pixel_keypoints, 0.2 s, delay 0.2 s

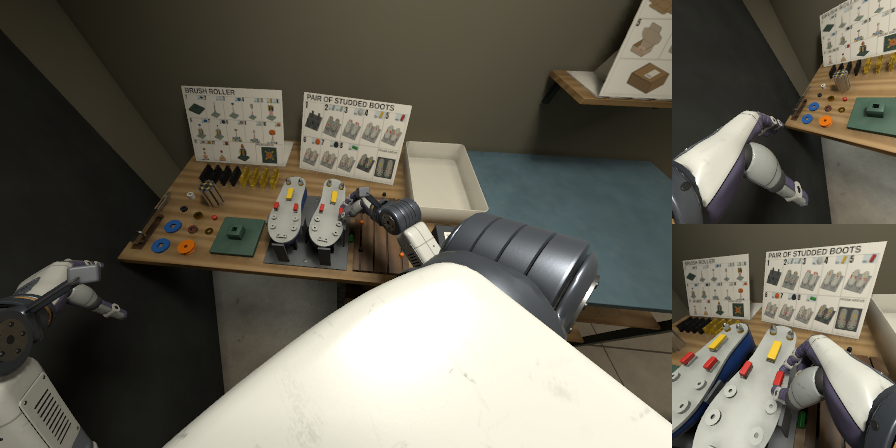R 22 -42 699, -66 35 66, 13 -82 56, 11, tips 15 28 124, 15 63 126, 6 45 62, -10 43 56, -22 41 51. L -437 125 425, -5 41 91, 69 67 -27, 96, tips 15 12 123, 21 -106 124, 4 -106 125, -13 -107 122, -28 -104 102. Base. Head -40 54. Camera 672, 0 -58 -81

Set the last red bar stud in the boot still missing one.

R536453496505482501507475492t501515496i502485495m500500500r500500500l500500500 L196579501 B500500500
